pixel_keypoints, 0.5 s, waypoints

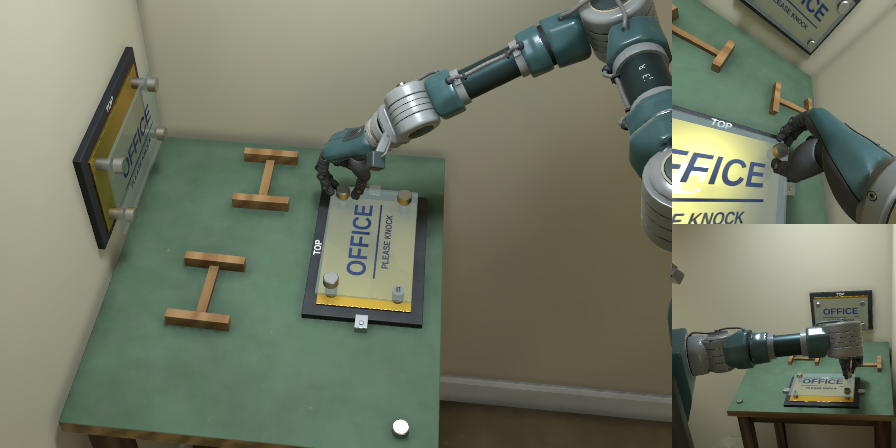R 13 -60 1436, 0 68 73, -92 -29 27, 26, tips 15 26 125, 24 68 126, 6 67 125, -10 40 65, -21 39 57. Base. Camera 1919, 1 -68 -73

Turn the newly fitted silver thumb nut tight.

R507364501518443506495444496t500500500i500500500m500500500r500500501l500500502 B500500500
